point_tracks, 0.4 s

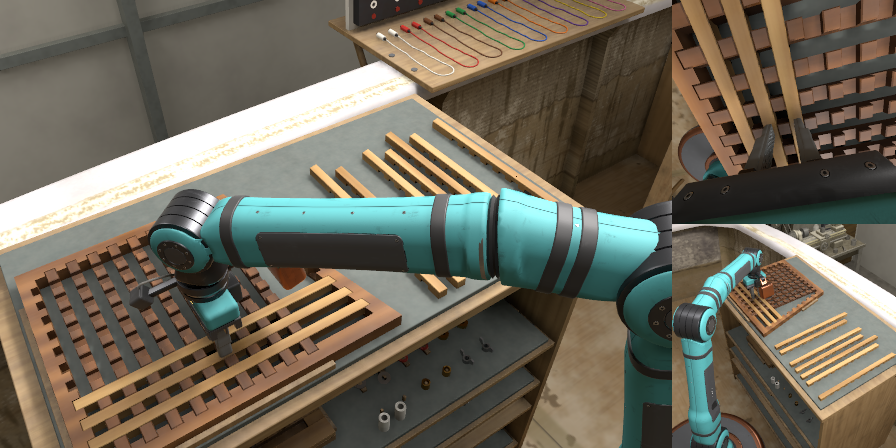R -176 174 913, 2 74 68, -55 -56 63, 28. Camera 788, -2 -74 -67
0: (204.2, 285.3, 0.832)
1: (224.7, 349.6, 0.898)
2: (211.0, 327.9, 0.928)

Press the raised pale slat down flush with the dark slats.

0: (215.3, 268.0, 0.832)
1: (235.5, 333.5, 0.898)
2: (219.7, 313.3, 0.927)
